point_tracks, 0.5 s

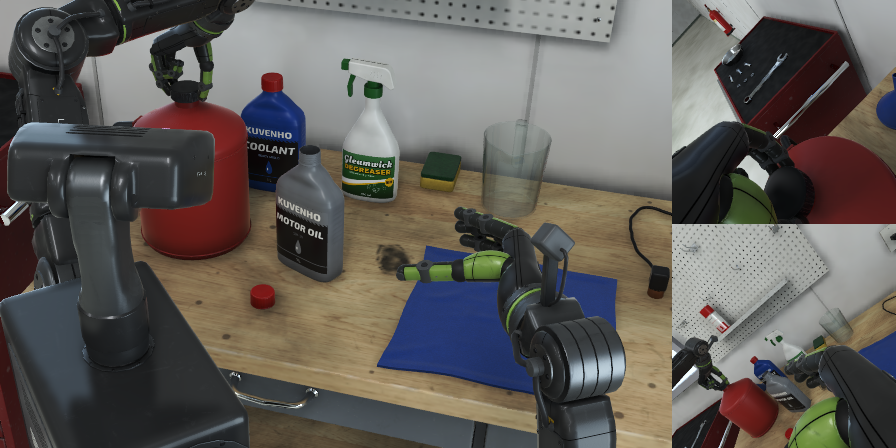R 106 21 985, -81 -17 57, 57 -46 68, 96, tips 15 -12 123, 21 106 124, 4 106 125, -13 107 122, -28 104 102. L -242 -219 1538, -2 84 55, 88 27 -39, 42, tips 15 -18 124, 24 -75 125, 6 -75 125, -10 -40 64, -22 -39 58. Camera 1835, 2 -84 -55
0: (545.3, 266.2, 0.917)
1: (408.1, 271.3, 0.945)
2: (464.2, 218.3, 1.024)
3: (0.015, -0.012, 0.123)
4: (0.021, 0.106, 0.124)
5: (0.004, 0.106, 0.125)
6: (-0.013, 0.107, 0.122)
7: (-0.028, 0.104, 0.102)
10: (180.7, 16.9, 1.473)
11: (201.5, 92.0, 1.526)
12: (170.0, 83.6, 1.550)
13: (0.015, -0.018, 0.124)
14: (0.024, -0.075, 0.125)
15: (0.006, -0.075, 0.125)
16: (-0.010, -0.040, 0.064)
17: (-0.022, -0.039, 0.058)

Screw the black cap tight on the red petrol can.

0: (543.3, 265.6, 0.916)
1: (406.2, 270.8, 0.945)
2: (462.5, 217.7, 1.024)
10: (180.1, 17.0, 1.472)
11: (184.1, 94.2, 1.518)
12: (187.3, 82.0, 1.557)
13: (0.018, -0.057, 0.111)
14: (0.021, -0.053, 0.120)
15: (0.006, -0.054, 0.118)
16: (-0.010, -0.040, 0.059)
17: (-0.021, -0.040, 0.054)
